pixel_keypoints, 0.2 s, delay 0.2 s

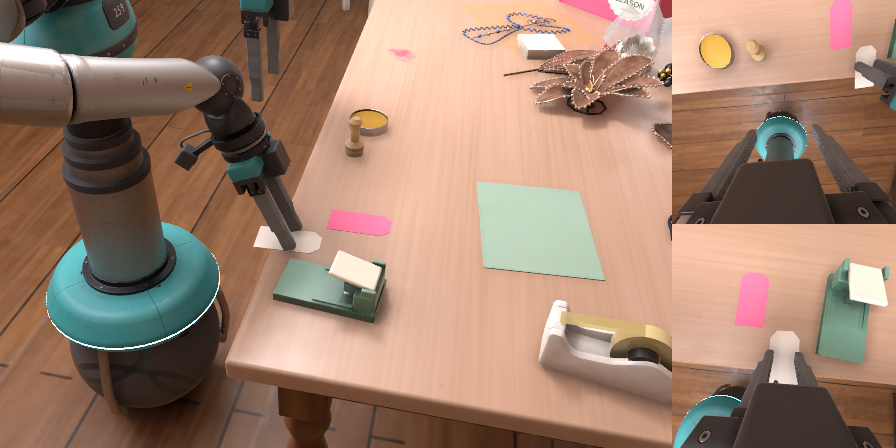R -63 11 871, 35 76 54, -17 62 -77, 30. L -106 -219 953, -3 77 64, -19 62 -76, 80. Camera 581, 3 -77 -64

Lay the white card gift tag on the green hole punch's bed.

R416399495458482507446533484 L426164500
